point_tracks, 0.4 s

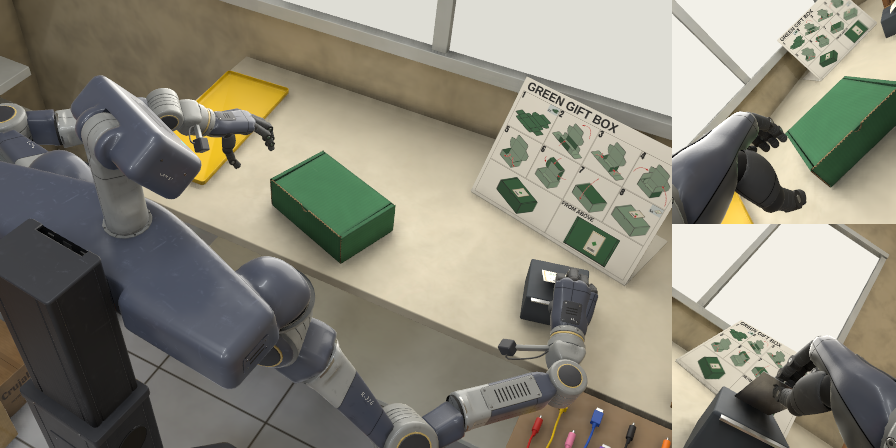R 437 115 1487, 22 -24 95, 15 -95 -27, 0, tips 15 41 124, 21 52 125, 4 53 125, -12 48 121, -28 49 110. L -182 -154 1688, 26 58 77, -86 51 -9, 68, tips 15 -5 125, 21 -88 125, 4 -88 125, -12 -89 122, -28 -90 109. Base. Camera 1263, 2 -71 -71
0: (564.6, 303.3, 1.374)
1: (559.6, 287.4, 1.490)
2: (561.9, 277.8, 1.485)
3: (0.015, 0.041, 0.124)
4: (0.021, 0.052, 0.125)
5: (0.004, 0.053, 0.125)
6: (-0.012, 0.048, 0.121)
7: (-0.028, 0.049, 0.110)
10: (231.9, 115.4, 1.595)
11: (234.6, 162.8, 1.684)
12: (269.2, 142.9, 1.691)
13: (0.015, -0.005, 0.125)
14: (0.021, -0.088, 0.125)
15: (0.004, -0.088, 0.125)
16: (-0.012, -0.089, 0.122)
17: (-0.028, -0.090, 0.109)
base: (0.000, 0.000, 0.000)

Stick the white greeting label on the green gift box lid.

0: (570.8, 281.2, 1.354)
1: (565.3, 266.8, 1.471)
2: (567.6, 257.0, 1.465)
3: (0.015, 0.048, 0.122)
4: (0.021, 0.048, 0.124)
5: (0.004, 0.051, 0.124)
6: (-0.013, 0.048, 0.122)
10: (231.9, 115.4, 1.595)
11: (234.6, 162.9, 1.684)
12: (269.3, 142.9, 1.691)
14: (0.021, -0.088, 0.126)
